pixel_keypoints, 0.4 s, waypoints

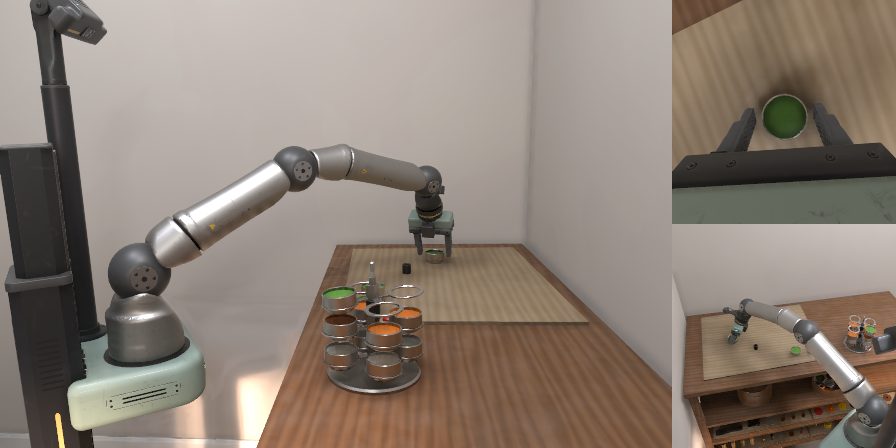R 268 73 1483, 19 81 56, 92 5 -39, 68. Base. Camera 406, -3 -98 -19

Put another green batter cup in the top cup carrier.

R592485500585538497608540503 B500500500
